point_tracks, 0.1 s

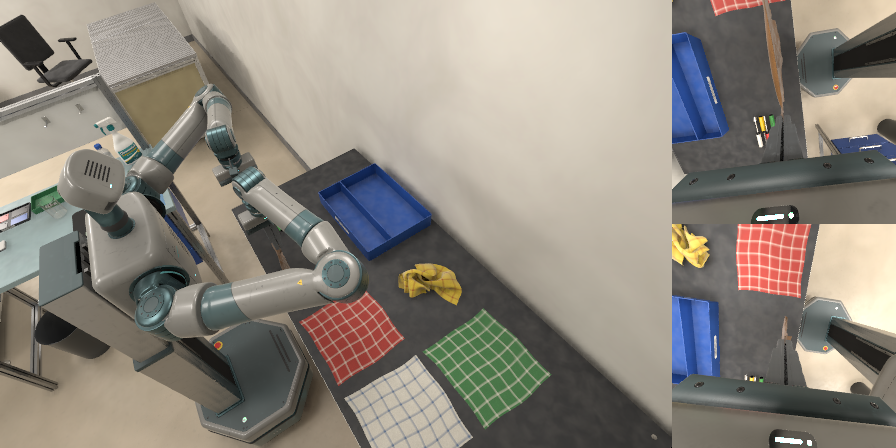R -179 62 1064, 14 62 77, -85 47 -23, 2. L -300 -86 1206, 14 63 77, -85 47 -23, 2. Base. Camera 1150, -13 -63 -77
0: (265.3, 218.4, 0.971)
1: (279.9, 241.4, 1.066)
2: (273.6, 244.8, 1.061)
10: (236.7, 173.1, 1.114)
11: (246.2, 199.9, 1.204)
12: (251.9, 197.1, 1.209)
base: (0.000, 0.000, 0.000)

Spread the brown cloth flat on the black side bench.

0: (261.5, 221.3, 0.971)
1: (276.1, 244.3, 1.065)
2: (270.3, 247.4, 1.061)
10: (233.2, 175.5, 1.114)
11: (243.0, 202.1, 1.204)
12: (248.2, 199.5, 1.208)
